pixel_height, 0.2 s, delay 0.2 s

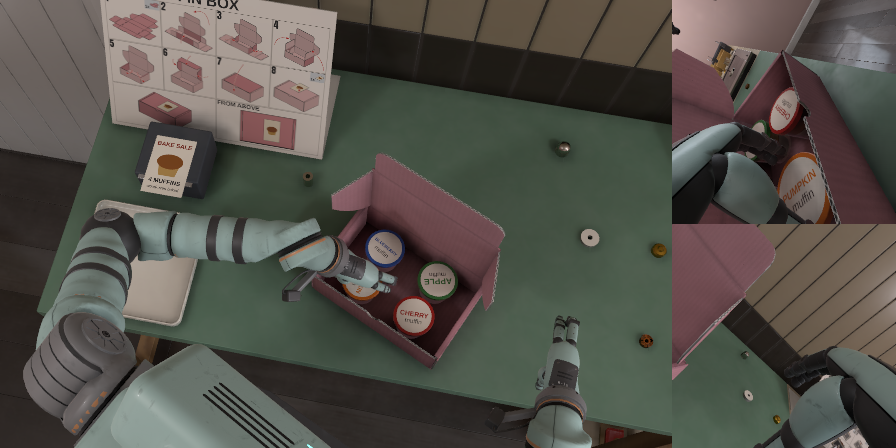R 321 1126 239, 14 93 35, 32 -38 87, 81, tips 13 -11 103, 18 90 104, 3 89 105. L 48 1273 399, 5 98 20, -97 0 25, 81, tips 12 8 104, 18 -87 105, 3 -86 105. Base. Camera 1347, 0 93 37, 100 0 0

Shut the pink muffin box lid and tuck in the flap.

R525325248524511487500t500500500i500500500m500500500 L334258120496494498500t500501500i500499500m500499500 B500500500
